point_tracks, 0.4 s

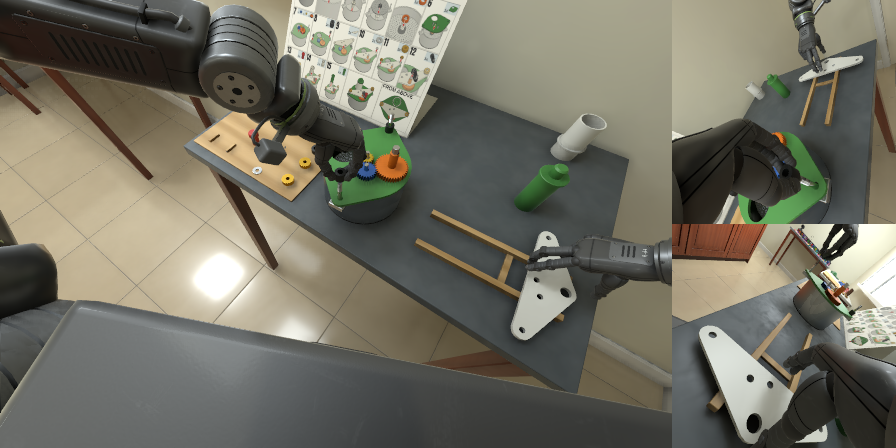R 382 92 451, 0 50 87, -84 -47 27, 81, tips 12 -11 103, 20 90 104, 6 89 105, -8 34 55, -18 33 50. L 6 -79 419, 0 50 87, -97 22 -13, 11, tips 13 -28 104, 20 -50 105, 5 -52 105, -8 -36 47, -18 -35 42. Base. Head 10 60. Camera 487, 0 -50 -87
0: (631.1, 248.1, 0.347)
1: (596.0, 294.0, 0.438)
2: (531.7, 262.6, 0.465)
3: (0.012, -0.011, 0.103)
4: (0.020, 0.090, 0.104)
5: (0.006, 0.089, 0.105)
6: (-0.008, 0.034, 0.055)
7: (-0.018, 0.033, 0.050)
10: (339.9, 104.3, 0.315)
11: (329.3, 174.3, 0.417)
12: (348.3, 170.3, 0.421)
13: (0.013, -0.028, 0.104)
14: (0.020, -0.050, 0.105)
15: (0.005, -0.052, 0.105)
16: (-0.008, -0.036, 0.047)
17: (-0.018, -0.035, 0.042)
base: (0.000, 0.000, 0.000)
head: (0.176, 1.047)

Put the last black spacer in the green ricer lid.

0: (631.4, 248.3, 0.347)
1: (596.2, 294.1, 0.438)
2: (531.9, 262.7, 0.465)
3: (0.013, -0.011, 0.103)
7: (-0.018, 0.033, 0.049)
10: (340.6, 117.6, 0.327)
11: (332.7, 181.2, 0.430)
12: (344.7, 178.7, 0.433)
13: (0.013, -0.040, 0.100)
14: (0.019, -0.044, 0.103)
15: (0.005, -0.045, 0.103)
16: (-0.008, -0.035, 0.047)
